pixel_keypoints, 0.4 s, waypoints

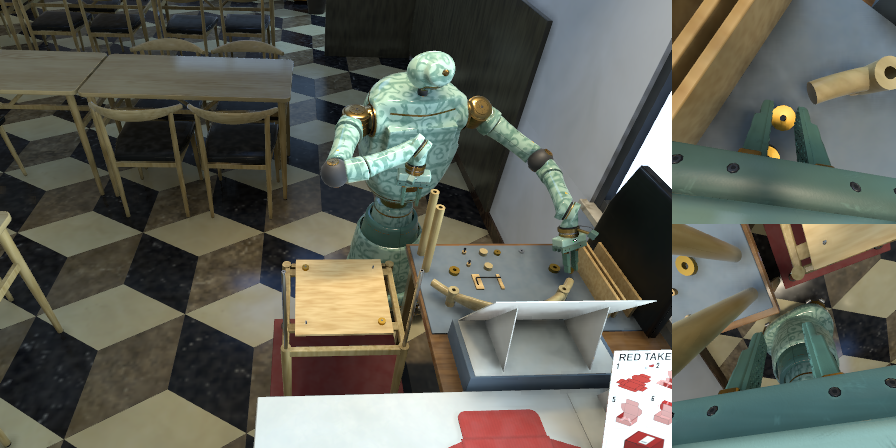R 259 -79 1662, -5 82 57, -100 -7 2, 39. L 828 156 1661, 17 96 21, -91 23 -34, 23. Base. Camera 1976, 5 -76 -65

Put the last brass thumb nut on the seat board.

R601425534604468533594473522 L733507489733557491737555487 B500501500
